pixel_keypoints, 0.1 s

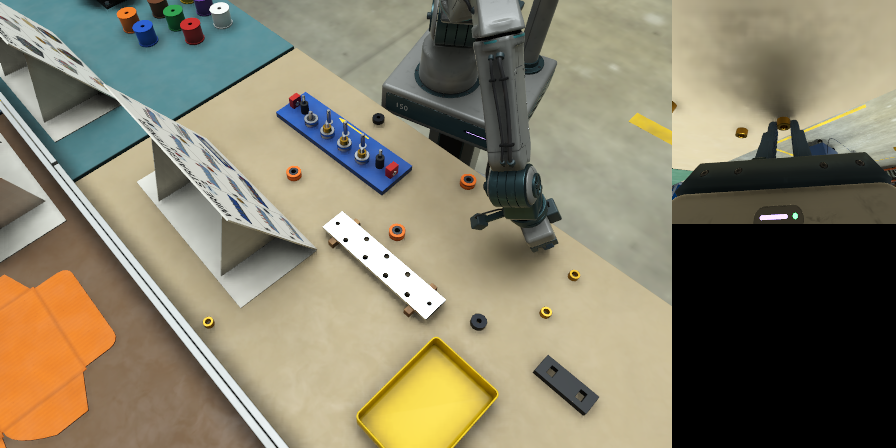R 413 28 982, 54 41 73, -12 -83 55, 18. Base. Camera 883, -4 -55 -83

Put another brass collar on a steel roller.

R670457500691504504687491494 B500500500
